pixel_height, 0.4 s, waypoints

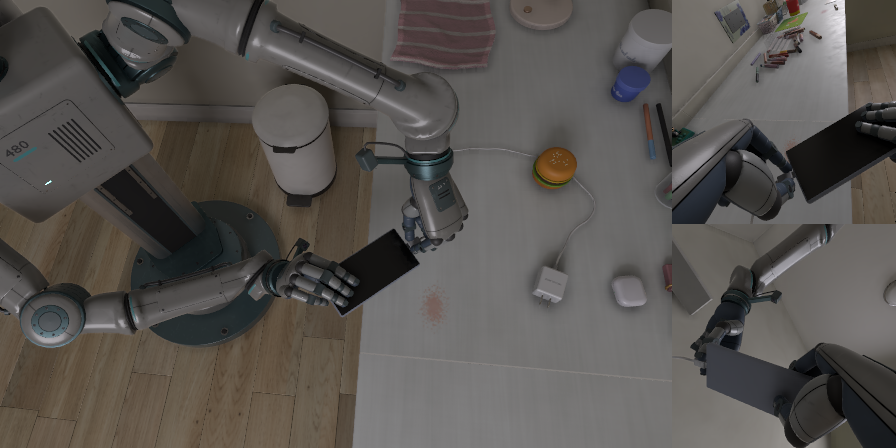R -33 669 193, 89 -8 -46, -4 -99 9, 2, tips 18 45 115, 23 63 122, 4 61 120, -12 59 120, -17 31 85. L 65 656 265, -28 96 -1, -54 -15 83, 0, tips 13 -41 120, 17 -61 122, 7 -34 75, -8 -28 65, -17 -31 57. Camera 766, -7 91 41, 100 8 0

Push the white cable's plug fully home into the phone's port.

R350286098500500500498t503526480i498484494m501488494r501494498l500500501 L412239109500501500501t500503500i499497500m499500502r500501500l501500501
